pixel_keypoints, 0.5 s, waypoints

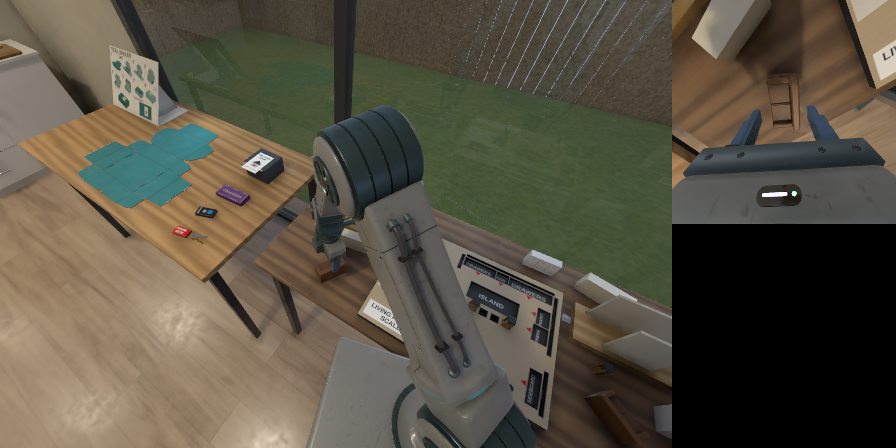R -18 104 807, 0 63 78, 45 69 -56, 66. Base. Camera 777, 0 -63 -78

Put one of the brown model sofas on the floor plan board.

R492532558487548550499580554 B500500500
